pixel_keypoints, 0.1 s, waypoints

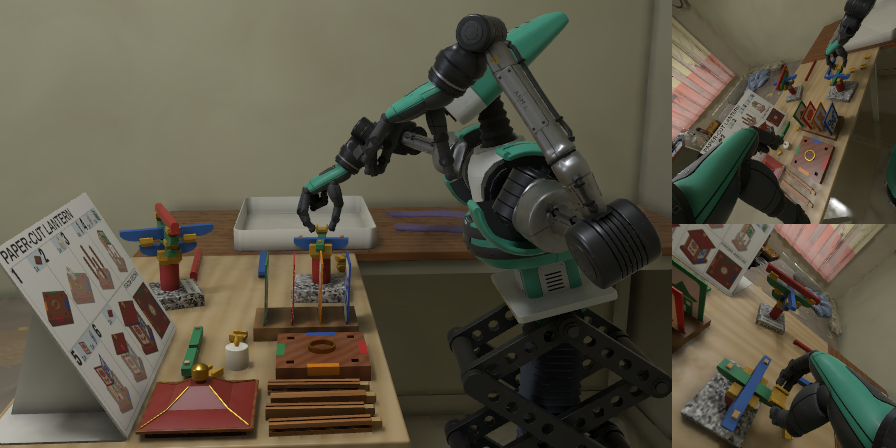R -32 3 1620, 1 97 23, -100 0 2, 27, tips 15 25 124, 24 67 125, 7 67 126, -10 43 56, -22 42 51. L 116 -81 1111, 0 97 22, 86 11 -51, 96, tips 15 12 123, 21 -106 124, 4 -106 125, -13 -107 122, -28 -104 102. Base. Camera 498, 0 -98 -22

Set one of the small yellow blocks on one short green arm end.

R484419500499500500470500500t500491500i500510500m500511500r500499504l500499503 L577296500612422501542412500 B500500500
